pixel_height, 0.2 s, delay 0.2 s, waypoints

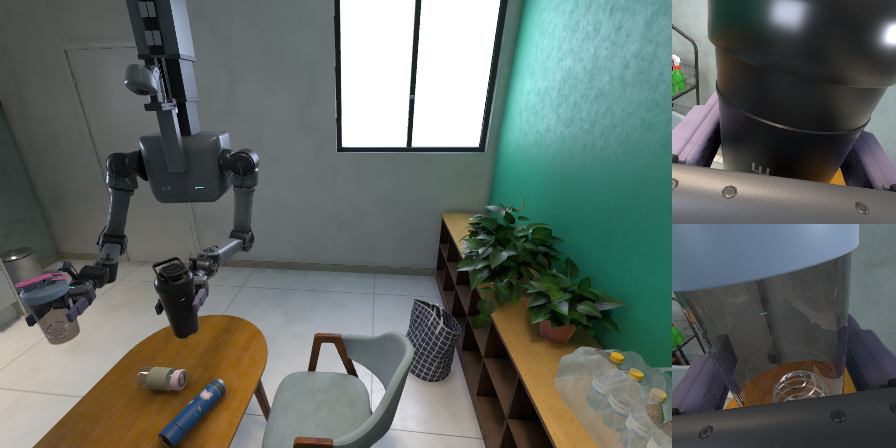R -777 550 704, 15 0 -99, -99 0 -15, 86. L -445 540 728, 8 0 -100, -100 0 -8, 88. Base. Camera 1018, -1 38 92, 100 2 0

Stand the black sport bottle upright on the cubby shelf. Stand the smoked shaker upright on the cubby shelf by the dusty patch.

R051317468500500500490 L177306478500499499490 B495515514
